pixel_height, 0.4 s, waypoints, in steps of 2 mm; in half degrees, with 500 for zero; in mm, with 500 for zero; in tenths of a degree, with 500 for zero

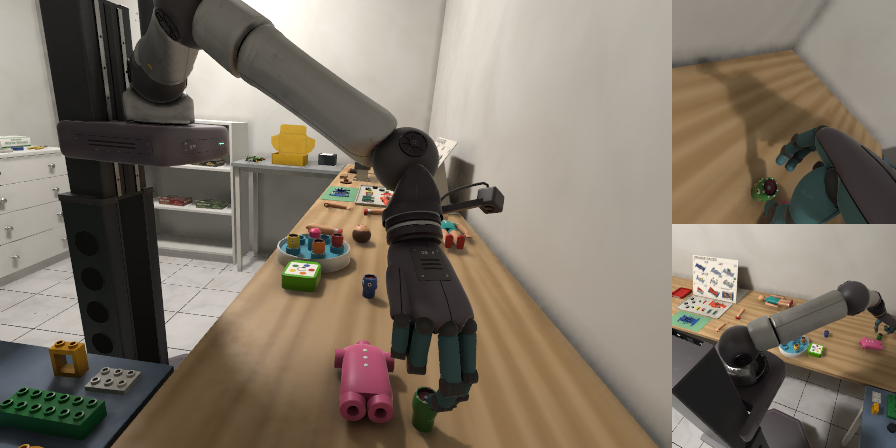R 115 248 298, 0 100 0, 14 0 -99, 42, tips 15 18 124, 24 75 126, 7 76 126, -10 41 66, -21 39 59. Base. Camera 1116, 2 29 96, 100 -6 0

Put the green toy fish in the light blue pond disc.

R426398418500500500483t500508500i500490500m500490500r500500499l500500500
